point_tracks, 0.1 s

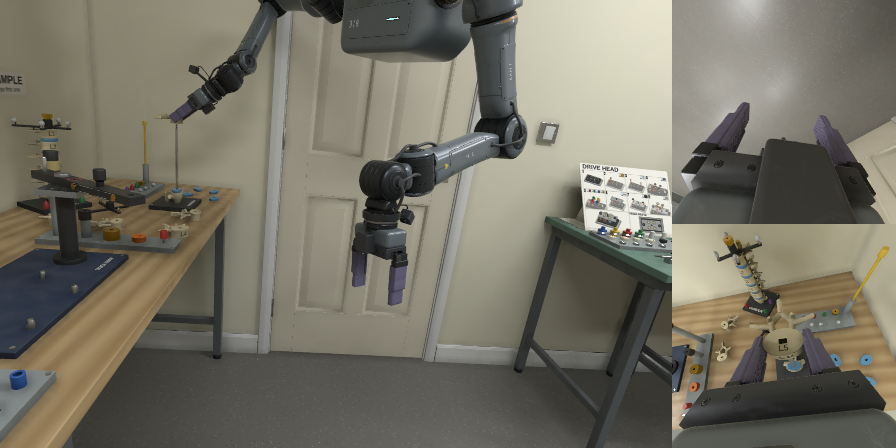R -512 -347 1276, -83 55 10, -8 -29 95, 51. L 77 124 758, -4 98 21, -58 -19 79, 94. Base. Camera 1213, 11 -95 -29
0: (206.5, 94.1, 1.264)
1: (173.7, 116.2, 1.242)
2: (180.3, 115.4, 1.310)
10: (379.3, 226.6, 0.733)
11: (356.5, 278.4, 0.803)
12: (396.0, 297.6, 0.713)
base: (0.000, 0.000, 0.000)

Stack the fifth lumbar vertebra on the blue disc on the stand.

0: (206.0, 95.0, 1.264)
1: (173.7, 117.1, 1.247)
2: (179.4, 116.4, 1.305)
10: (379.1, 226.4, 0.733)
11: (356.3, 278.2, 0.803)
12: (395.8, 297.4, 0.713)
